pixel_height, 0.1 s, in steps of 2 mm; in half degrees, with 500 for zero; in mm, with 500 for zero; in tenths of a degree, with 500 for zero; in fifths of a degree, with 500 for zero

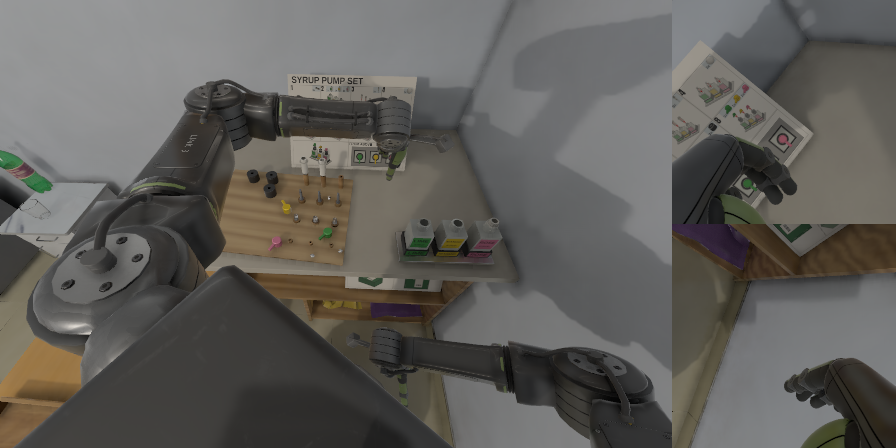R 194 735 51, 23 75 -62, 59 41 70, 96, tips 15 -12 123, 21 106 124, 4 106 125, -13 107 122, -28 104 102. L 150 438 508, -2 100 5, -38 4 -93, 39, tips 15 -20 125, 24 -73 126, 6 -74 126, -10 -40 66, -22 -39 59. Base. Head 37 53. Camera 1420, 0 80 60, 100 0 0

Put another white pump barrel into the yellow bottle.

R413381343500500500500t500500500i500500500r500500500 L371160491498502499499t500500500i500500500m500500500r500500500l500500499
